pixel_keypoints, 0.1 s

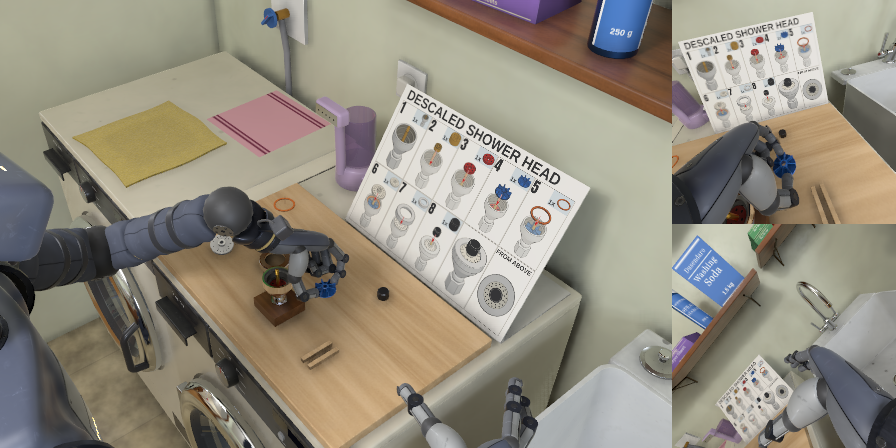R 133 178 743, -8 -57 82, 99 0 10, 96, tips 15 -12 123, 21 106 124, 4 106 125, -13 107 122, -28 104 102. L -16 110 1149, 30 89 34, -73 44 -52, 17, tips 17 -24 107, 17 -68 108, 6 -44 67, -10 -42 60, -22 -41 54. Camera 930, 0 -76 -64

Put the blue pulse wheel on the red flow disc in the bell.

R653880500 L437480508457581513467570507t499497499i501506498m500500498r500500499l500500499
